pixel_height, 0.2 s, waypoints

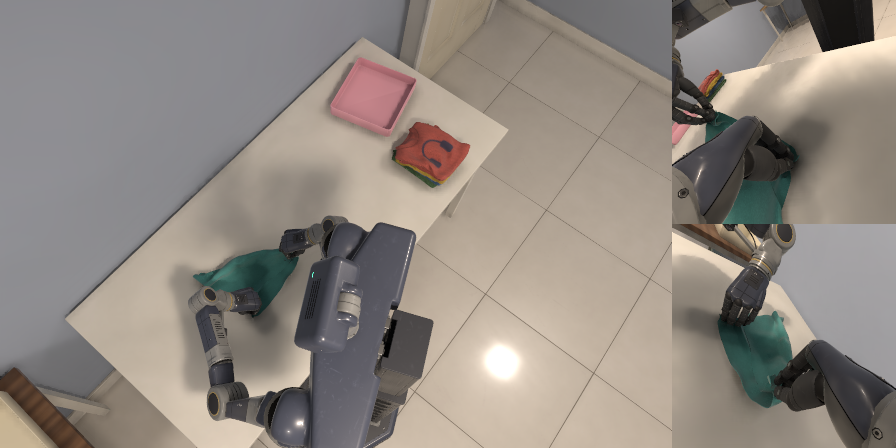R -116 1655 626, -18 98 -1, -98 -18 -7, 0, tips 14 36 125, 21 50 125, 4 49 126, -13 47 121, -28 49 109. L -238 1731 456, 3 100 2, -96 4 -29, 0, tips 14 -42 125, 21 -50 125, 4 -47 126, -13 -47 122, -28 -49 109. Base. Camera 1747, 2 91 41, 100 -2 0

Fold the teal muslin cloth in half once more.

R289254092500500500501t503516495i499490497m500496498r500500500l500500500 L252311013500500500501t502487496i499506498m500504498r500500500l500500500 B500500500
